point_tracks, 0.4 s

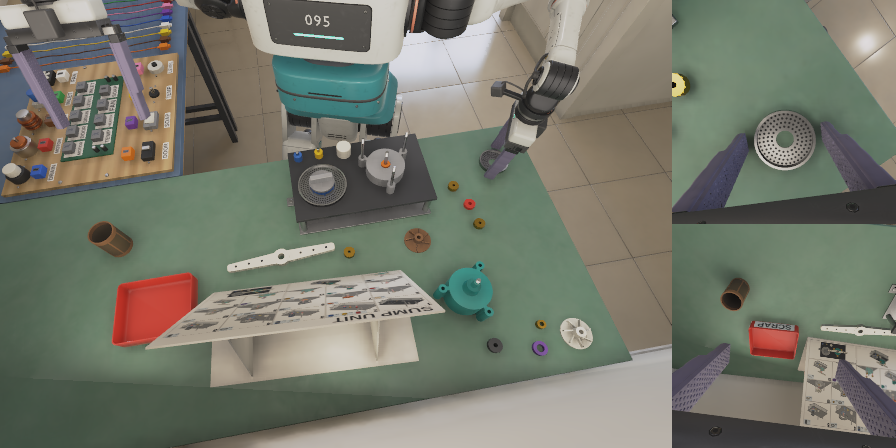R -399 -184 606, 8 82 57, 99 -12 2, 128. L 405 -166 913, -5 41 91, 35 -85 40, 88. Base. Camera 1572, -3 -44 -90
0: (64.3, 36.1, 0.538)
1: (57.0, 119.6, 0.605)
2: (144.6, 109.9, 0.608)
10: (517.1, 127.3, 0.804)
11: (496.5, 142.2, 0.935)
12: (489.3, 174.8, 0.891)
base: (0.000, 0.000, 0.000)

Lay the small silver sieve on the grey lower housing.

0: (64.5, 36.1, 0.538)
1: (57.2, 119.6, 0.605)
2: (144.7, 109.8, 0.608)
10: (517.0, 127.0, 0.799)
11: (495.4, 146.2, 0.924)
12: (490.1, 170.2, 0.892)
